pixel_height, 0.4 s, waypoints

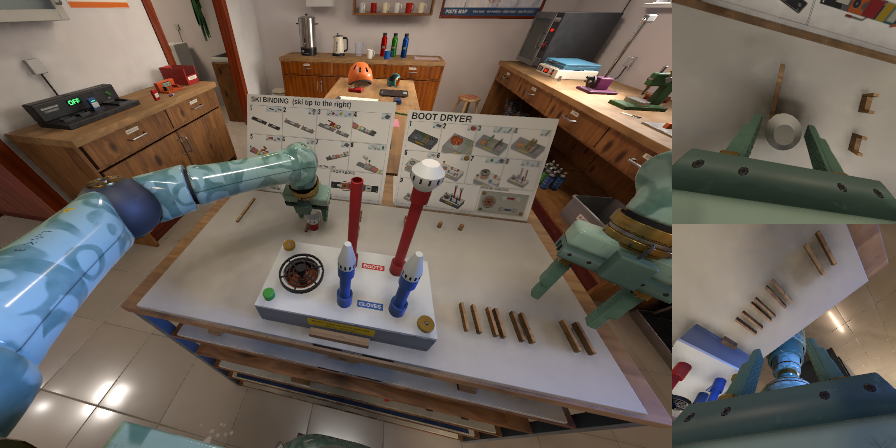R 357 331 163, -17 97 -19, 76 0 -65, 60. L -65 430 481, 6 95 31, 98 0 -19, 60. Base. Camera 494, 0 70 72, 100 0 0

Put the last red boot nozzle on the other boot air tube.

R565303164 L312216057500500500500 B500500500
